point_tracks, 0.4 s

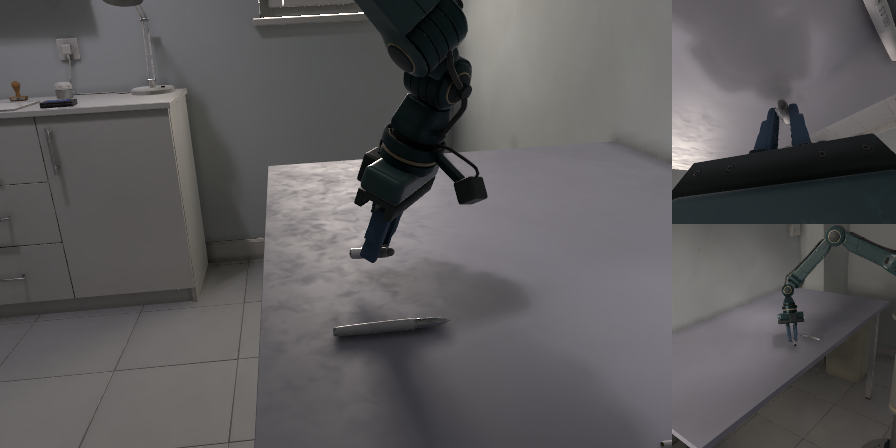R 48 27 703, -25 80 54, -52 36 -77, 16. Camera 311, -5 -94 -34
0: (405.8, 160.1, 0.638)
1: (381.6, 239.7, 0.717)
2: (367.8, 251.3, 0.689)

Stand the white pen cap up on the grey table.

0: (399.3, 190.6, 0.657)
1: (349.0, 260.5, 0.724)
2: (343.4, 267.0, 0.706)
